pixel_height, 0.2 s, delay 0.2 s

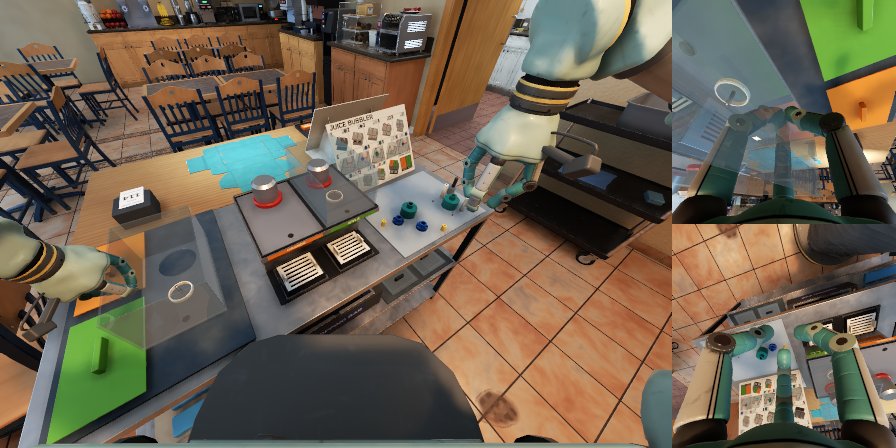R 252 250 304, 0 100 0, -96 0 27, 27, tips 0 -22 146, 19 11 147, -19 11 147. L -438 429 234, 1 96 29, -83 17 -53, 0, tips 0 9 146, 6 -4 145, -5 -5 146. Base. Camera 616, 0 72 70, 100 0 0

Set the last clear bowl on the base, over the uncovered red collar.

R479197366500500500501t500500501i500500500m499501500 L097245296501500499530t500475483i472517474m528519473 B500500500
